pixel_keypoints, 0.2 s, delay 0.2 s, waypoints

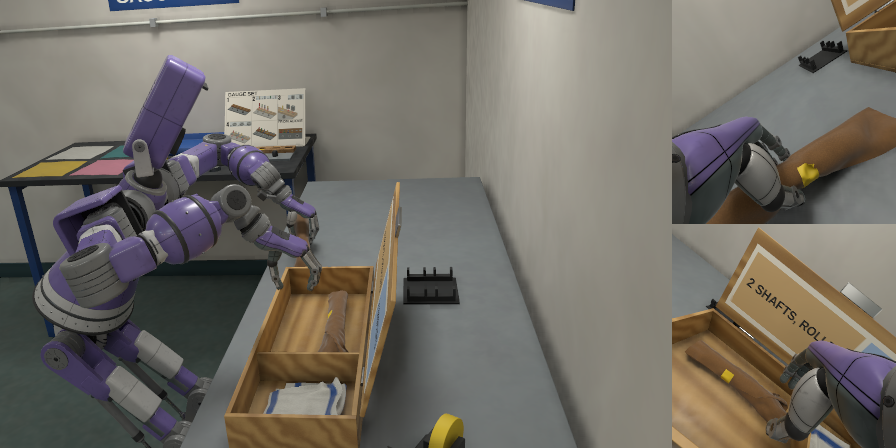R -87 124 1322, 11 93 36, 99 -10 -5, 52, tips 15 13 124, 21 80 125, 4 80 126, -12 80 122. L -95 45 1874, 6 95 31, -99 3 11, 28, tips 20 -18 126, 25 -64 127, 2 -58 128, -13 -56 122. Base. Camera 1628, -6 -93 -37

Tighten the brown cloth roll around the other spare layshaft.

R451508500443587500473582500t500500500i500500500m500499500r500500500 L465458498462515497473515498t499458487i495524491m503515493r501505498 B500500500
